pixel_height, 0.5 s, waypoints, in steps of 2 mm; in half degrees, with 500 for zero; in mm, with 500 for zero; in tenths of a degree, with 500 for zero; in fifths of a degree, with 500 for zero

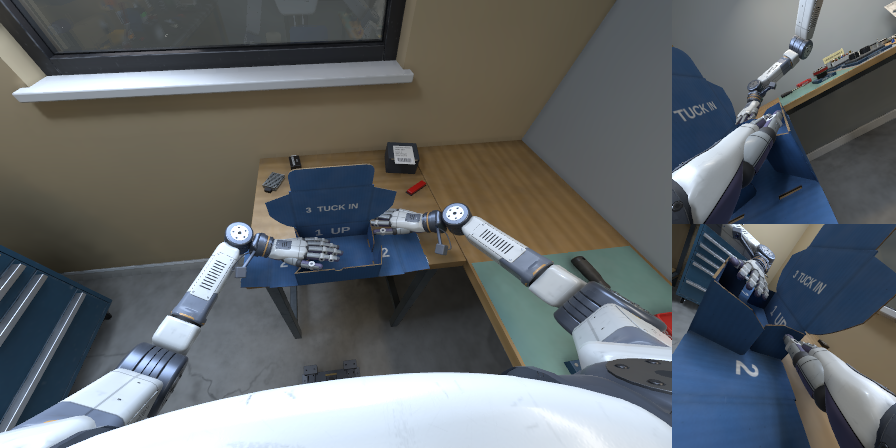R 170 646 451, -31 94 12, -88 -34 34, 29, tips 55 104 75, 26 142 99, 4 154 102, -17 141 102, -39 120 88. L -73 636 321, 47 87 -16, -88 46 -11, 29, tips 53 -105 73, 27 -144 96, 5 -154 102, -18 -144 98, -40 -123 85. Base. Head -7 52. Camera 1502, 0 79 62, 100 0 0

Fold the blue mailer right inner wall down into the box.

R388239428500501500503t500500500i505506488m500500500r500503496l499502497 L309274426497505498501t497500501i500500500m499500500r500500500l500500500
